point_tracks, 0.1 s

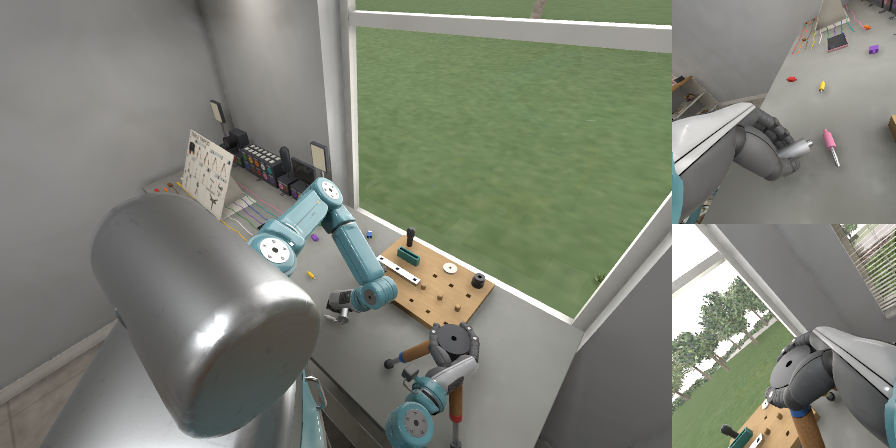R 248 229 680, 9 -58 81, 99 3 -10, 35, tips 16 21 123, 24 74 124, 7 68 124. L 26 257 953, 11 55 83, 99 6 -16, 18, tips 15 -29 124, 23 -62 125, 7 -62 125. Base. Camera 863, -6 -76 -65
0: (461.5, 383.0, 0.583)
1: (435.7, 327.5, 0.683)
2: (461.7, 328.9, 0.678)
3: (0.016, 0.021, 0.123)
4: (0.024, 0.074, 0.124)
5: (0.007, 0.068, 0.124)
10: (340.0, 292.7, 0.854)
11: (349.9, 307.8, 0.950)
12: (337.5, 306.6, 0.956)
13: (0.015, -0.029, 0.124)
14: (0.023, -0.062, 0.125)
15: (0.007, -0.062, 0.125)
base: (0.000, 0.000, 0.000)

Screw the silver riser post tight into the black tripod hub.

0: (461.5, 383.0, 0.583)
1: (439.1, 327.8, 0.682)
2: (458.2, 328.8, 0.678)
3: (0.015, 0.042, 0.119)
4: (0.023, 0.062, 0.123)
5: (0.006, 0.058, 0.120)
10: (339.7, 291.3, 0.847)
11: (347.1, 306.4, 0.944)
12: (339.5, 305.7, 0.948)
13: (0.017, -0.049, 0.118)
14: (0.022, -0.053, 0.122)
15: (0.006, -0.054, 0.121)
